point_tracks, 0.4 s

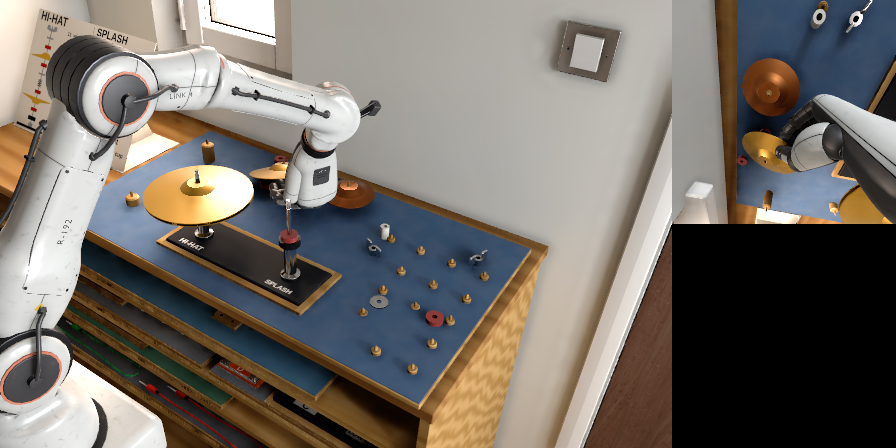R -83 -108 1324, -45 -17 87, 17 95 27, 0, tips 22 65 174, 29 83 177, 5 81 177, -18 82 172, -39 82 155. Base. Camera 752, 2 -82 -58
0: (320.1, 177.2, 1.219)
1: (294.3, 166.5, 1.322)
2: (296.1, 175.8, 1.327)
3: (0.022, 0.065, 0.174)
4: (0.029, 0.083, 0.177)
5: (0.005, 0.081, 0.177)
6: (-0.018, 0.082, 0.172)
7: (-0.039, 0.082, 0.155)
base: (0.000, 0.000, 0.000)

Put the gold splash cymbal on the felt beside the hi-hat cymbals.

0: (323.4, 187.5, 1.219)
1: (296.0, 162.7, 1.308)
2: (296.8, 171.6, 1.318)
3: (0.024, 0.082, 0.166)
4: (0.029, 0.071, 0.173)
5: (0.006, 0.076, 0.174)
6: (-0.017, 0.080, 0.172)
